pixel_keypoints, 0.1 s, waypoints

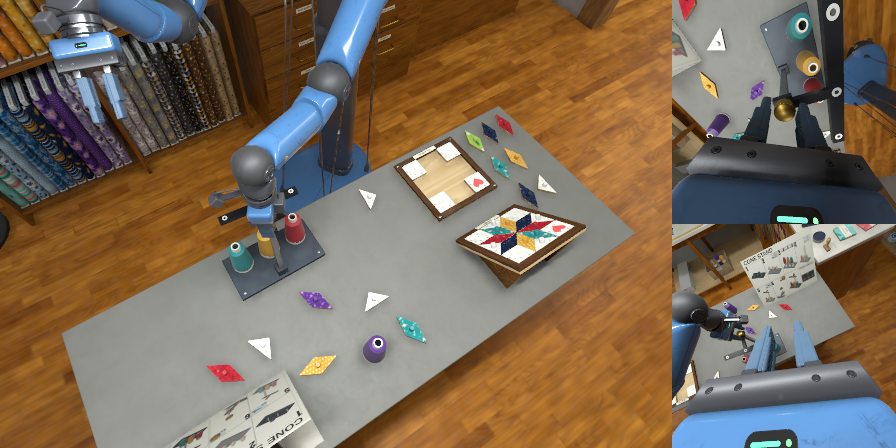R -392 -190 712, 18 94 28, -97 22 -13, 28. L -154 1 941, -1 47 88, 0 -88 47, 36. Base. Camera 2005, 1 -47 -88

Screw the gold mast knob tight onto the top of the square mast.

R249224500288331500259339500 L424458500425486497439512504 B500500500
